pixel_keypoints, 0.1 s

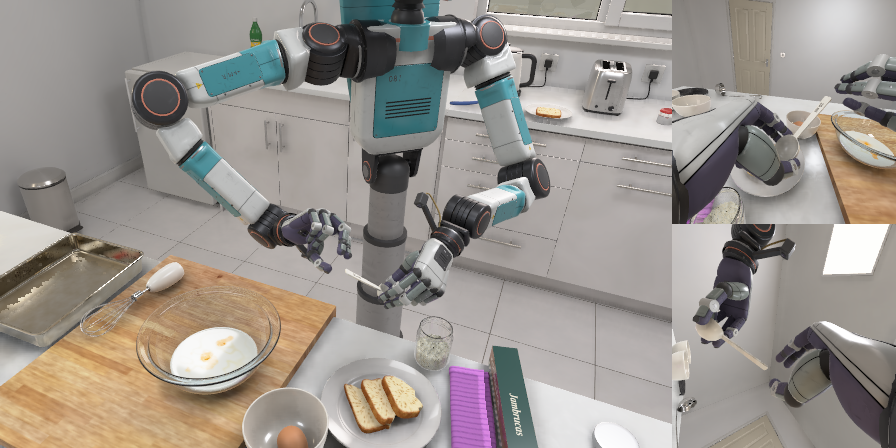R -2 59 863, 27 61 -74, 69 -66 -30, 26, tips 15 27 122, 24 68 123, 7 68 123, -9 31 78, -18 32 71. L 93 128 905, -75 61 24, 4 -33 94, 29, tips 15 -22 122, 24 -67 123, 6 -65 123, -8 -29 69, -17 -31 62. Camera 1651, 1 -85 -52

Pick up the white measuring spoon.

R493491511500567513520539511t500500500i500500500m500500500r500500500l500501500 L608546498553598485555611501t502493498i500503499m501502499r500500499l501500501
